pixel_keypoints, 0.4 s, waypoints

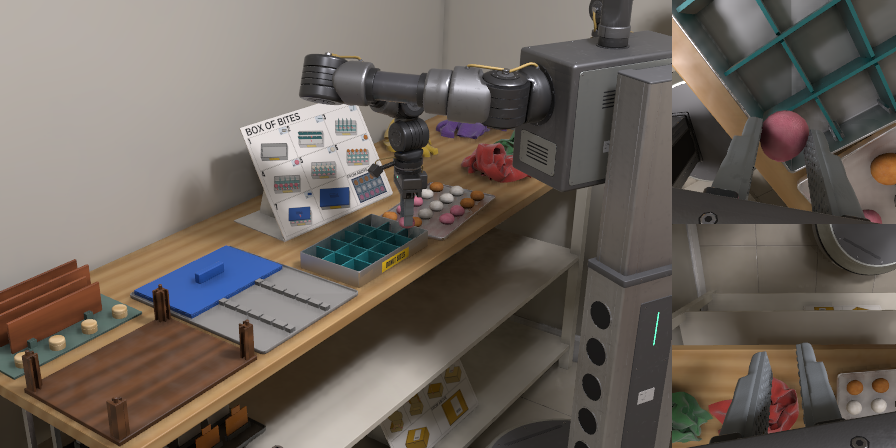R 682 -349 2441, 0 91 41, -42 37 -83, 20. L 169 -16 2260, 1 91 41, -13 -40 91, 33. Camera 991, -1 -91 -41

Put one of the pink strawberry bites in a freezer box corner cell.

R765230500 L532449451530515451533528453
